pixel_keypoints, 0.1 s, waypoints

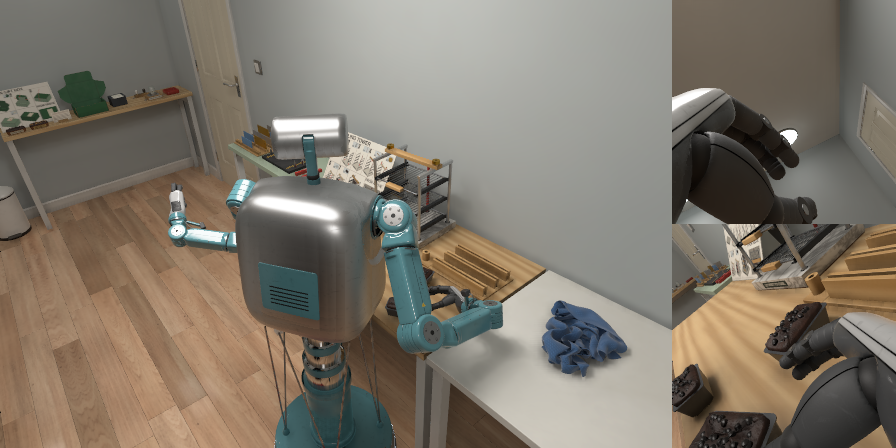R 297 244 1517, -90 20 40, 29 -41 86, 86, tips 15 -4 125, 21 97 126, 4 97 126. L -622 -122 1885, -19 -34 92, 16 91 37, 28, tips 15 -25 124, 21 -68 125, 4 -68 125. Base. Camera 1871, -8 -85 -52

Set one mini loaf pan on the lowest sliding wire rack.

R620619494580634507587606496t500500500i500500500m500500500 L342467500347464501344443499t500500500i500499500 B500500500
